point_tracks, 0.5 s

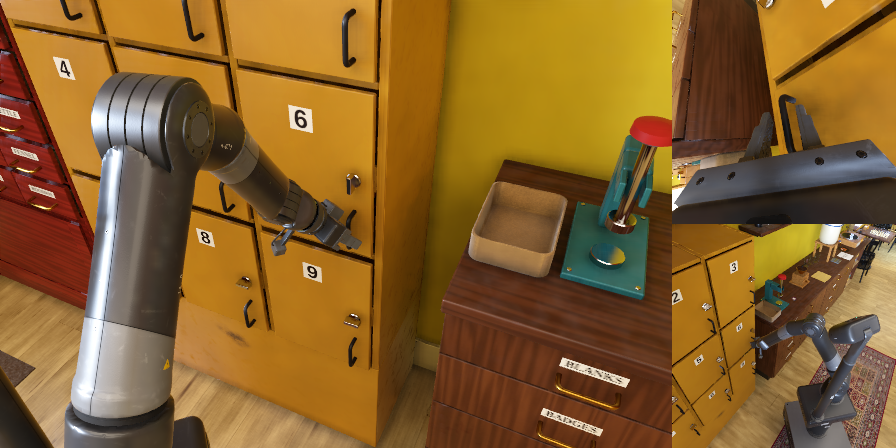R 26 29 1128, 57 31 76, -59 -50 64, 34. Camera 811, -3 -77 -63
0: (313.3, 218.5, 1.037)
1: (355.6, 243.7, 1.111)
2: (339.9, 230.2, 1.146)

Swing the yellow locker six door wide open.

0: (313.0, 218.4, 1.037)
1: (351.4, 240.3, 1.120)
2: (343.3, 233.4, 1.138)
